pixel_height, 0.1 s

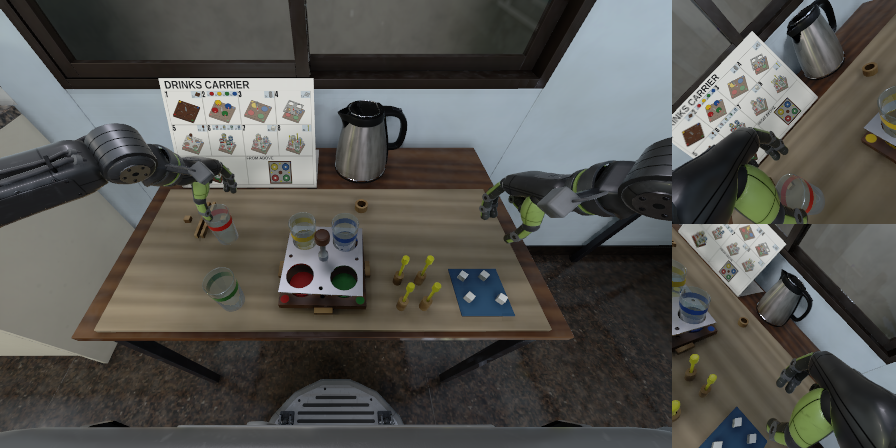R 292 371 294, 0 100 0, -25 0 97, 40, tips 15 19 124, 24 74 125, 6 75 125, -10 40 66, -21 39 60. L -256 426 402, 0 100 0, -26 -1 -97, 72, tips 15 -3 125, 24 -90 125, 7 -90 125, -10 -41 66, -21 -39 60. Base. Head 0 52. Camera 586, 0 78 62, 100 0 0

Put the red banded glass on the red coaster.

R499223215500500500501t500500500i500500500m500500499r500500500l500500500 L211202150500500500501t500501500i500500500m500500500r500500500 B500500500
